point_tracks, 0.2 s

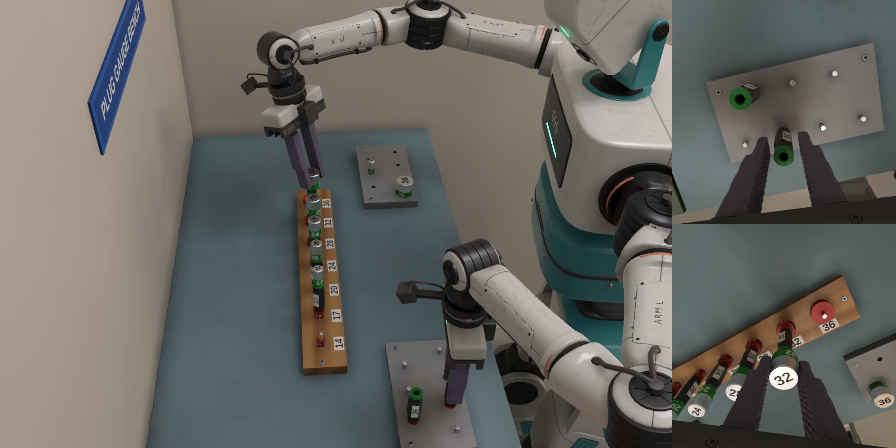R -48 -93 1429, 22 83 51, 57 -53 63, 31. L 184 252 1142, 1 76 65, 1 -65 76, 34. Base. Camera 991, 0 -76 -65
0: (295.5, 120.2, 1.368)
1: (302.7, 182.0, 1.413)
2: (318.1, 169.1, 1.445)
10: (460.2, 333.0, 1.065)
11: (450.5, 370.2, 1.163)
12: (454.3, 398.2, 1.122)
base: (0.000, 0.000, 0.000)

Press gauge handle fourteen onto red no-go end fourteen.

0: (295.8, 124.3, 1.374)
1: (304.6, 184.2, 1.423)
2: (316.5, 174.2, 1.448)
10: (459.8, 336.3, 1.068)
11: (451.1, 378.9, 1.157)
12: (452.9, 394.0, 1.135)
